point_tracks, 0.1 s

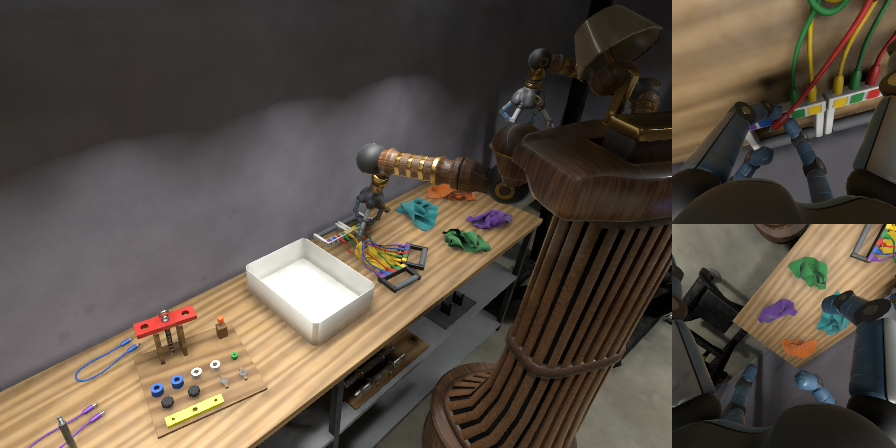R 749 -378 1846, -5 84 54, -69 -42 58, 163, tips 0 -148 155, 80 0 179, 0 35 132, -80 0 179. L 128 -13 2107, -27 79 56, -21 51 -83, 165, tips 0 150 153, 17 0 179, 0 -34 132, -12 0 177. Base. Camera 1170, 5 -84 -54
0: (526.9, 101.4, 1.780)
1: (540.0, 137.4, 1.792)
2: (498.3, 123.7, 1.899)
3: (0.000, -0.148, 0.155)
4: (0.080, 0.000, 0.179)
5: (0.000, 0.035, 0.132)
6: (-0.080, 0.000, 0.179)
10: (370.7, 199.3, 2.040)
11: (359.2, 230.8, 2.030)
12: (365.7, 210.5, 2.184)
13: (0.000, 0.150, 0.153)
14: (0.017, 0.000, 0.179)
15: (0.000, -0.034, 0.132)
16: (-0.012, 0.000, 0.177)
base: (0.000, 0.000, 0.000)

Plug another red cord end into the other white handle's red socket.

0: (526.9, 101.4, 1.780)
1: (540.0, 137.4, 1.792)
2: (498.3, 123.8, 1.899)
6: (-0.080, 0.000, 0.178)
10: (371.8, 199.3, 2.038)
11: (363.0, 231.7, 2.025)
12: (364.6, 210.5, 2.181)
13: (0.000, 0.150, 0.152)
14: (0.000, 0.000, 0.169)
15: (0.000, -0.034, 0.133)
16: (0.003, 0.000, 0.167)
